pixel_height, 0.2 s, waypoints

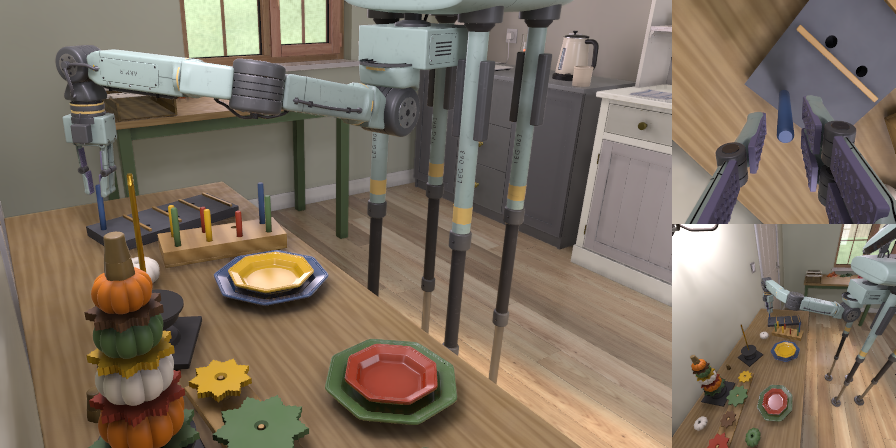R -495 377 1121, -2 100 -2, 100 2 -8, 27. Base. Camera 499, 0 38 92, 100 0 0

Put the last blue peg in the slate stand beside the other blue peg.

R104154187501500499499 B500500500
